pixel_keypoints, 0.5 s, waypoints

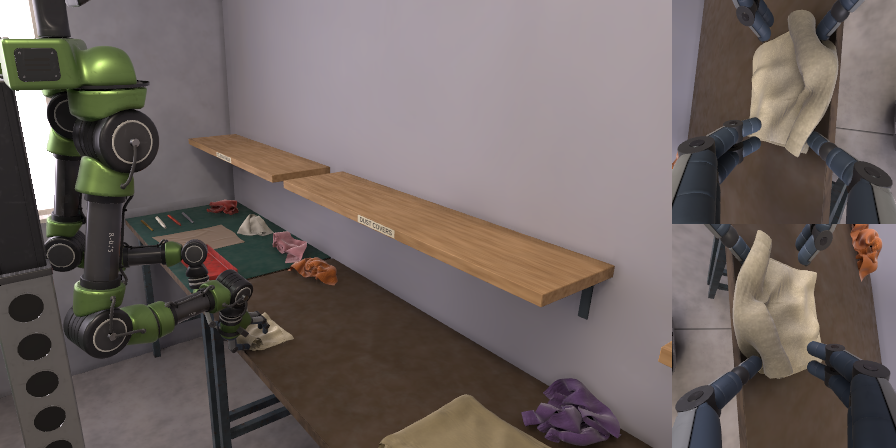R -232 319 1483, 31 47 82, 64 -74 19, 49, tips 0 -33 145, 12 33 147, -12 33 147. L -302 284 1583, 69 66 29, -63 75 -19, 49, tips 0 34 145, 12 -33 147, -12 -33 147. Base. Camera 1607, 0 -94 -33

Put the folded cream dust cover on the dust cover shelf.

R412634513408682499431659510t500495501i500500500m500500500 L382592512391652498413630509t500500500i500499500m500500500 B500500500
